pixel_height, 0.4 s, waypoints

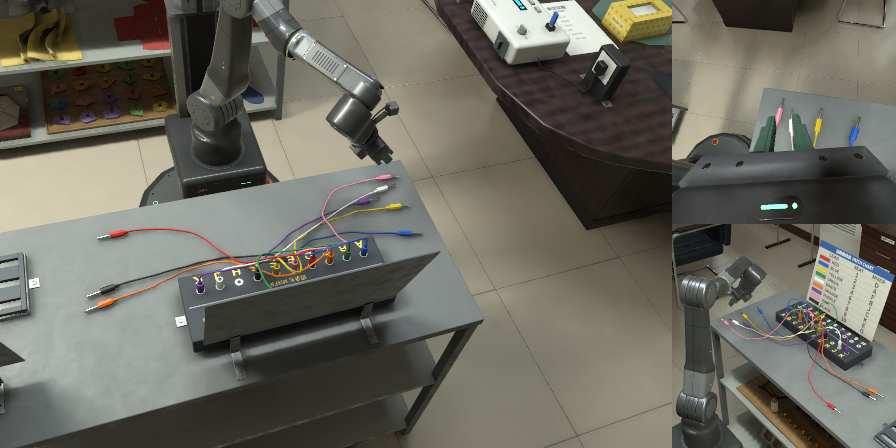R 249 1099 1064, 51 80 33, 54 0 -84, 23. Base. Camera 1232, 9 79 60, 99 -12 0

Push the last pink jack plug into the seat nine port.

R387156092510526480500 B500500500
